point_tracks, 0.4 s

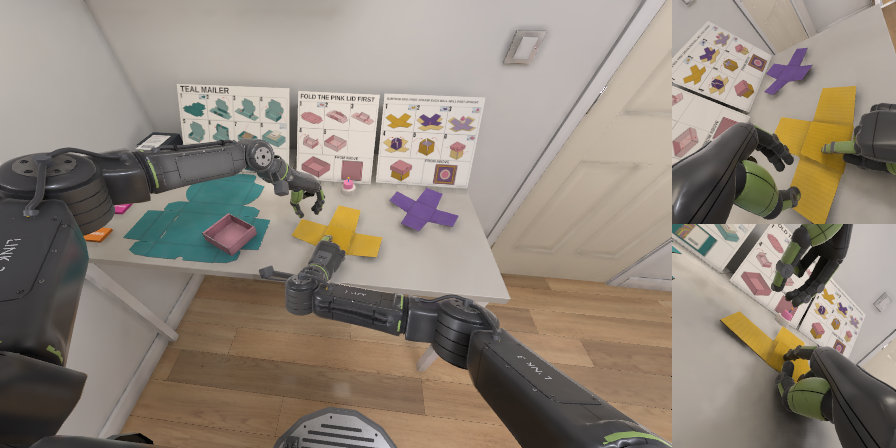R -24 105 716, 14 33 94, 31 -91 28, 0, tips 33 78 94, 29 113 120, 6 40 64, -10 37 59, -22 37 54. L -76 -36 695, -1 70 72, -87 35 -35, 26, tips 15 -25 125, 24 -67 126, 6 -66 126, -10 -40 66, -21 -39 59. Base. Head 6 46. Camera 1372, 0 -69 -72
0: (318.3, 250.2, 0.604)
1: (325.5, 263.1, 0.713)
2: (327.7, 256.4, 0.719)
3: (0.033, 0.078, 0.094)
4: (0.029, 0.113, 0.120)
5: (0.006, 0.040, 0.064)
6: (-0.010, 0.037, 0.059)
7: (-0.022, 0.037, 0.054)
10: (304.1, 173.8, 0.609)
11: (299.8, 212.9, 0.687)
12: (315.0, 207.3, 0.703)
13: (0.015, -0.025, 0.125)
14: (0.024, -0.067, 0.126)
15: (0.006, -0.066, 0.126)
16: (-0.010, -0.040, 0.066)
17: (-0.021, -0.039, 0.059)
base: (0.000, 0.000, 0.000)
head: (0.103, 0.803)

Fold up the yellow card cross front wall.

0: (318.8, 250.2, 0.607)
1: (325.9, 263.7, 0.716)
2: (328.1, 257.1, 0.721)
3: (0.033, 0.078, 0.095)
4: (0.029, 0.105, 0.123)
6: (-0.010, 0.037, 0.058)
7: (-0.022, 0.037, 0.055)
10: (313.9, 175.6, 0.577)
11: (310.3, 218.5, 0.649)
12: (321.4, 209.7, 0.674)
13: (0.015, -0.027, 0.124)
14: (0.023, -0.066, 0.126)
15: (0.007, -0.067, 0.126)
